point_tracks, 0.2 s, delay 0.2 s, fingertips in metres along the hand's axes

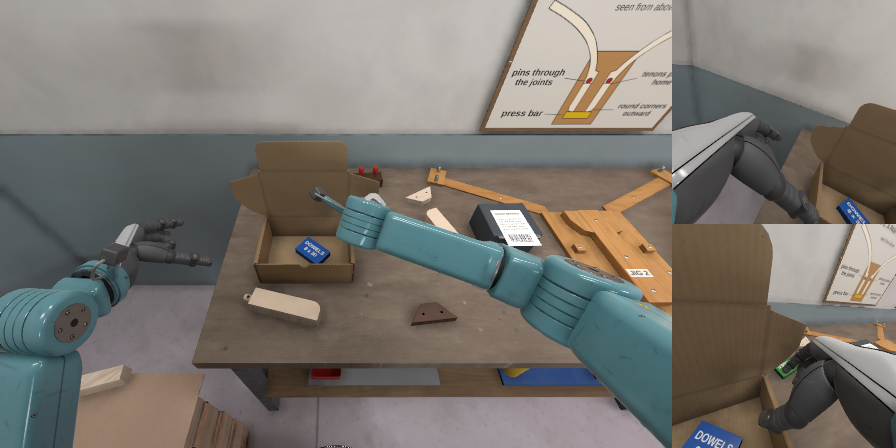R 39 -6 656, -33 33 88, 70 -54 47, 43, tips 15 7 124, 15 86 126, 6 44 74. L -259 30 515, 61 -2 79, 67 55 -50, 72, tips 15 12 123, 16 -106 124, 6 -44 75. Base. Head 0 48. Camera 1383, 0 -67 -74
0: (376.6, 198.8, 0.550)
1: (342.6, 227.9, 0.641)
2: (361.2, 213.0, 0.670)
3 thumb: (0.015, 0.007, 0.124)
4 index: (0.015, 0.086, 0.126)
5 middle: (0.006, 0.044, 0.074)
10: (105.0, 245.6, 0.419)
11: (200.2, 255.6, 0.492)
12: (178.4, 225.5, 0.537)
13 thumb: (0.015, 0.012, 0.123)
14 index: (0.016, -0.106, 0.124)
15 middle: (0.006, -0.044, 0.075)
base: (0.000, 0.000, 0.000)
head: (0.003, 0.838)

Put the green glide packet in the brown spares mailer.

0: (424.8, 199.7, 0.565)
1: (381.6, 218.9, 0.662)
2: (400.8, 206.4, 0.688)
3 thumb: (0.015, 0.008, 0.124)
5 middle: (0.006, 0.044, 0.073)
10: (105.0, 245.6, 0.419)
11: (200.1, 255.6, 0.492)
12: (178.4, 225.6, 0.537)
15 middle: (0.006, -0.043, 0.075)
